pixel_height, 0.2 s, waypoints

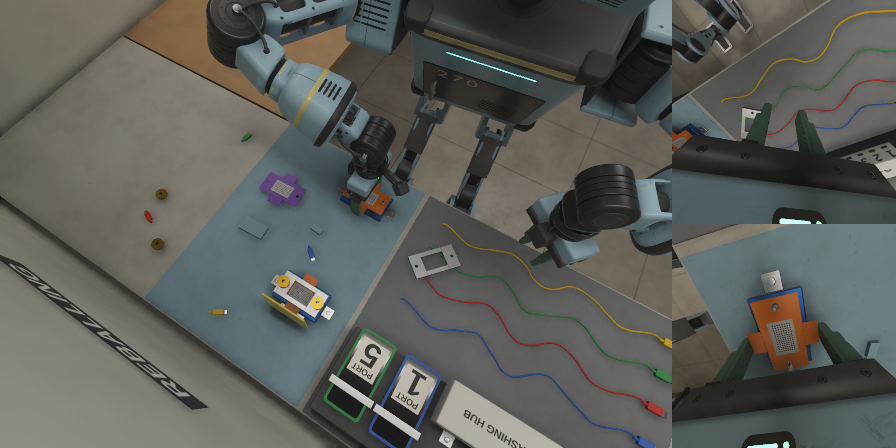R 69 780 426, 1 100 0, -52 1 -85, 89. L 366 660 241, 0 100 0, 28 0 -96, 34. Base. Camera 811, -1 91 41, 100 1 0

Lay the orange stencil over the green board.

R366194029501501501494 L531249151500500500500 B500500500
